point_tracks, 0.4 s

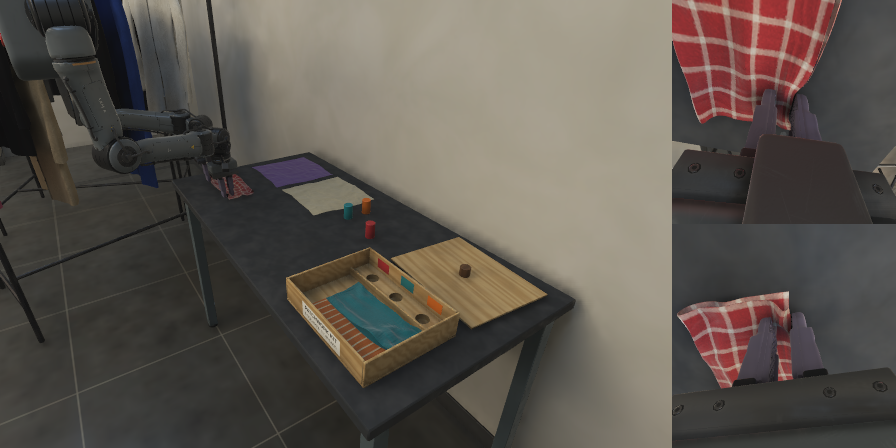R -399 -115 1506, 4 86 51, -83 31 -46, 18. L -496 -188 1635, 4 86 51, -83 31 -46, 18. Base. Camera 1402, 1 -88 -48
0: (220.7, 161.0, 1.444)
1: (231.5, 190.2, 1.514)
2: (221.7, 193.0, 1.497)
10: (204.6, 147.3, 1.574)
11: (206.1, 177.3, 1.626)
12: (215.4, 174.8, 1.643)
base: (0.000, 0.000, 0.000)

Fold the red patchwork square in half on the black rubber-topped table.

0: (222.4, 161.2, 1.448)
1: (231.9, 190.6, 1.516)
2: (225.3, 192.6, 1.504)
10: (206.5, 147.2, 1.579)
11: (209.6, 176.6, 1.634)
12: (215.7, 174.9, 1.645)
